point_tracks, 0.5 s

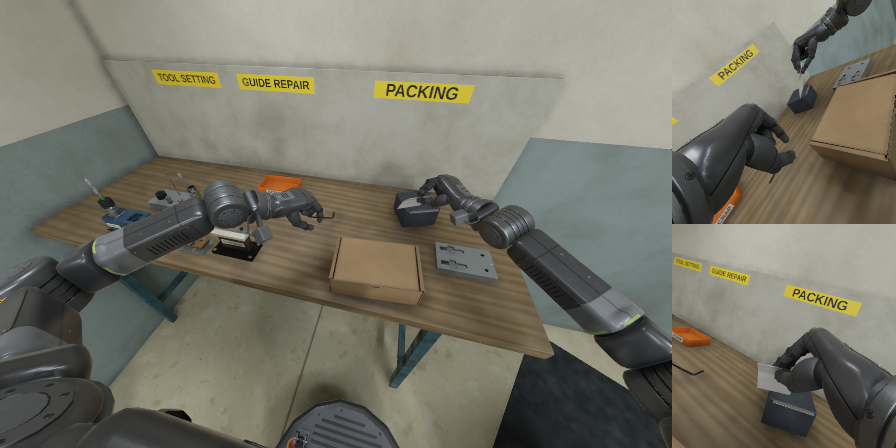R 237 -77 628, -44 11 89, -3 -99 11, 0, tips 15 39 124, 24 49 125, 6 52 125, -10 43 56, -22 42 51. L -56 -4 582, 35 49 80, -74 67 -9, 5, tips 15 -32 125, 16 -61 125, 6 -44 75, -10 -40 66, -21 -39 60. Base. Head 14 42. Camera 560, -1 -72 -69
0: (459.7, 184.2, 0.520)
1: (420.0, 199.0, 0.626)
2: (419.5, 192.0, 0.629)
3: (0.015, 0.039, 0.124)
4: (0.024, 0.049, 0.125)
5: (0.006, 0.052, 0.125)
6: (-0.010, 0.043, 0.056)
7: (-0.022, 0.042, 0.051)
10: (290.2, 194.2, 0.486)
11: (309.9, 224.6, 0.581)
12: (317.2, 218.1, 0.584)
13: (0.015, -0.032, 0.125)
14: (0.016, -0.061, 0.125)
15: (0.006, -0.044, 0.075)
16: (-0.010, -0.040, 0.066)
17: (-0.021, -0.039, 0.060)
base: (0.000, 0.000, 0.000)
head: (0.243, 0.735)

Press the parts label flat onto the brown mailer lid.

0: (436.7, 214.5, 0.462)
1: (399.6, 220.3, 0.573)
2: (399.9, 212.4, 0.574)
3: (0.016, 0.051, 0.120)
4: (0.022, 0.044, 0.124)
5: (0.006, 0.048, 0.123)
10: (300.2, 196.1, 0.491)
11: (318.1, 226.0, 0.586)
12: (325.4, 219.4, 0.588)
14: (0.016, -0.062, 0.126)
16: (-0.010, -0.040, 0.067)
